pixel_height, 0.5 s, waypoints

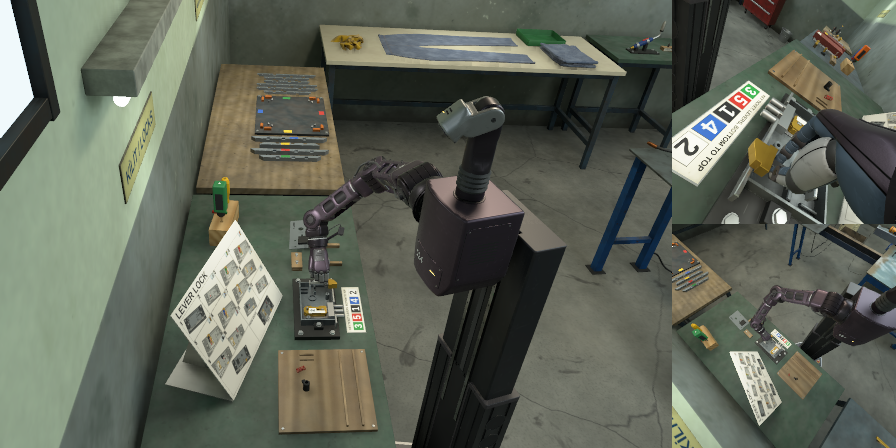R 53 1224 1404, 13 99 0, 6 -1 -100, 0, tips 13 31 104, 14 47 105, 5 38 53, -9 36 47, -18 35 43. Base. Camera 1270, 4 58 81, 100 -7 0

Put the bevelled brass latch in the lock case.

R324285032t502514495i502486494m500500500r500500500l501499501 B500500500
